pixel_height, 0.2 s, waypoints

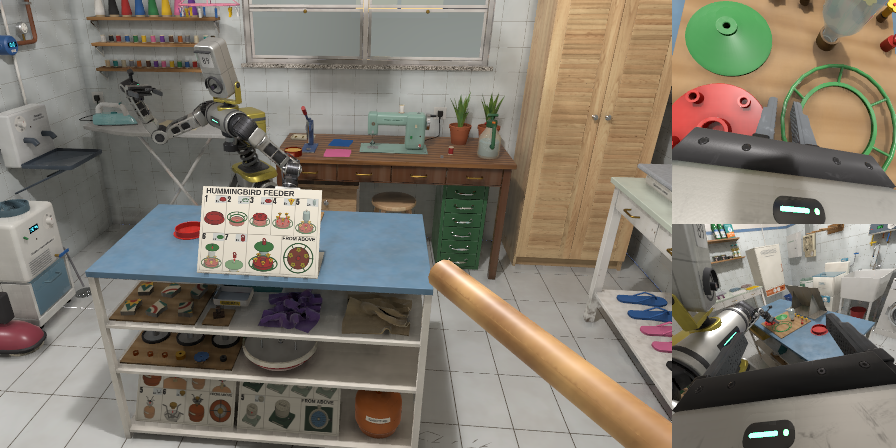R -882 434 2414, 72 7 -69, -69 -6 -72, 110. L -218 851 1945, -15 76 -63, -97 0 24, 20. Base. Camera 880, 0 42 91, 100 0 0

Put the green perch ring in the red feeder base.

L283214030500500500480 B500500500
